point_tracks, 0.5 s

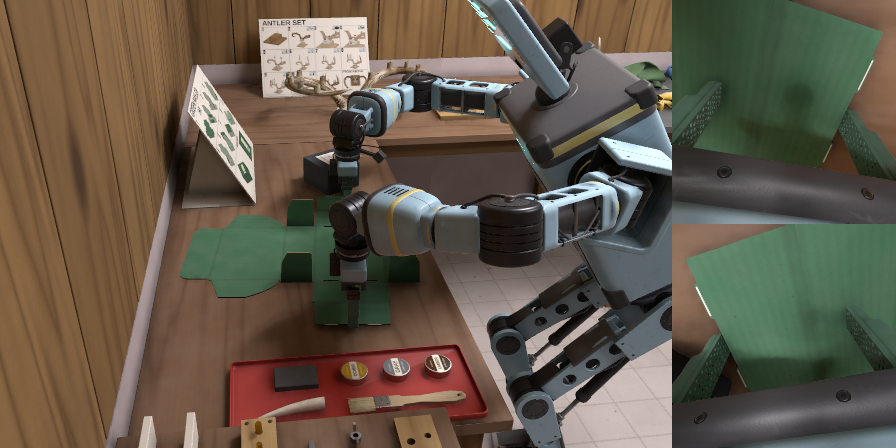R 28 -59 1692, -1 89 45, 0 45 -89, 104. L 32 159 1299, 0 85 52, 2 52 -85, 105. Base. Camera 791, 1 -87 -49
0: (346.3, 157.3, 1.637)
1: (345.2, 190.6, 1.747)
2: (346.1, 210.7, 1.636)
10: (352.0, 252.6, 1.237)
11: (352.3, 322.5, 1.246)
12: (350.0, 283.2, 1.353)
base: (0.000, 0.000, 0.000)

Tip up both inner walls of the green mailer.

0: (346.9, 140.9, 1.586)
1: (345.9, 178.9, 1.690)
2: (346.7, 195.7, 1.576)
10: (352.3, 219.8, 1.235)
11: (352.2, 289.0, 1.253)
12: (350.2, 249.9, 1.355)
